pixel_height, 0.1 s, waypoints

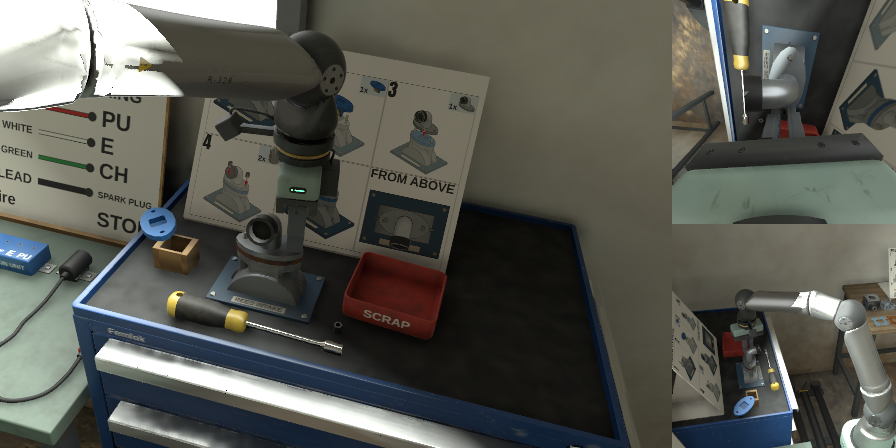R -7 423 573, 0 100 0, 2 0 100, 9. Camera 522, 6 57 82, 99 -11 0

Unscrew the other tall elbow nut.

R295238098500454500510
